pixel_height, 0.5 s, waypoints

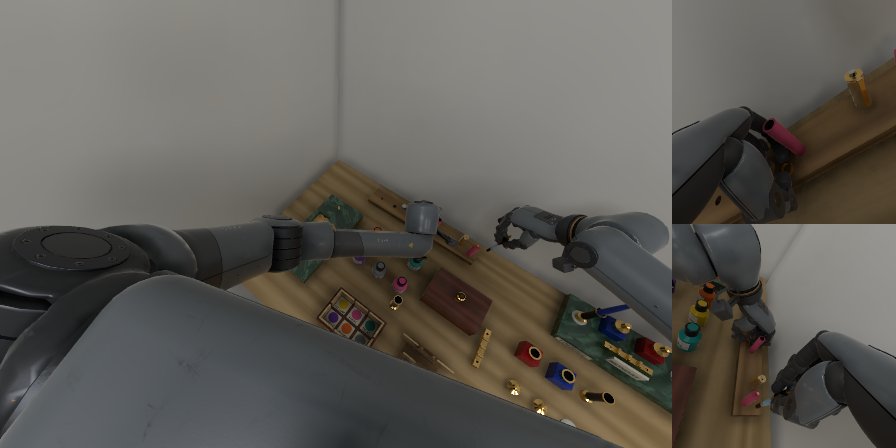R 408 563 280, 1 100 1, -40 0 92, 2, tips 17 37 123, 24 55 125, 6 56 124, -14 43 57. L 274 714 399, 0 100 1, -55 1 -83, 3, tips 17 -31 107, 25 -58 108, 6 -44 69, -13 -40 61. Base. Head 20 60. Camera 728, 0 87 50, 100 0 0

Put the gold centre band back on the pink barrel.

R504239166500500500498t501509498i500495499m500493496r500500500 L424222041499500499498t501497500i500503499m500500498r500499499 B500500500 E499499
